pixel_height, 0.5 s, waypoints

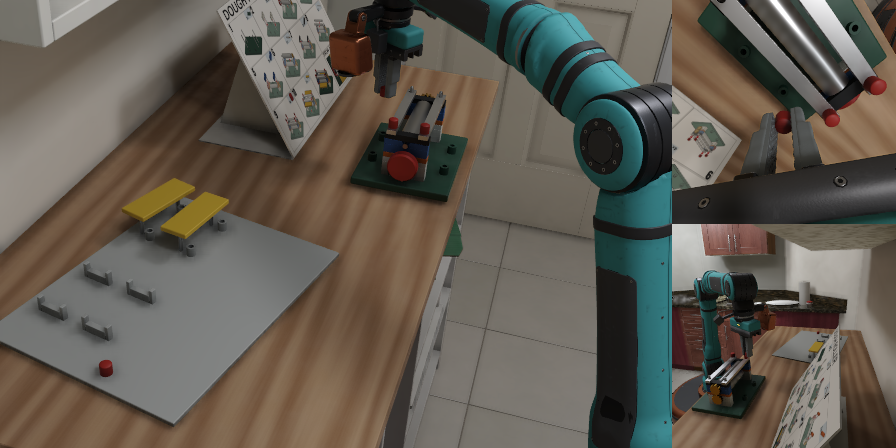R 125 647 1428, 0 100 -1, 70 -1 -72, 15. Camera 807, 3 55 84, 100 -6 0

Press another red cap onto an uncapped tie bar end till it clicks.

R412072149500500500486
